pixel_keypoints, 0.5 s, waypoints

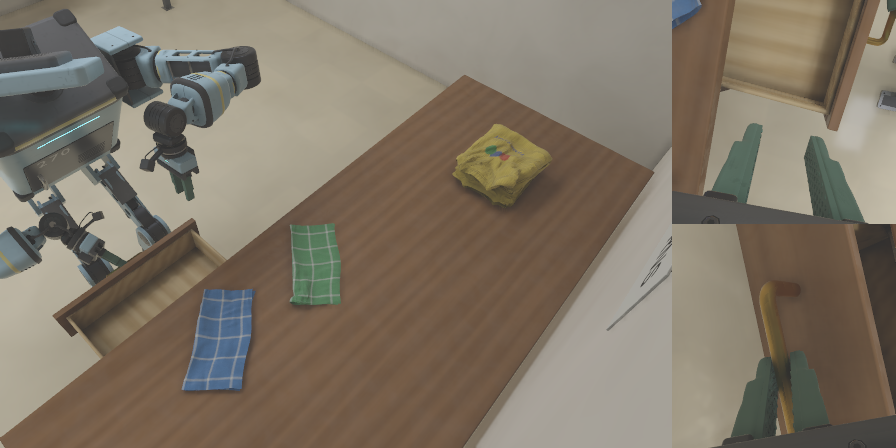R -607 118 1403, 80 53 28, 44 -20 -87, 12. L -386 -82 1248, 0 75 66, -75 -44 50, 35. Base. Camera 1903, 4 -61 -79

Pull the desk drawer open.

R246520505284553502285552509 L338391500343444500355457500 B501500500
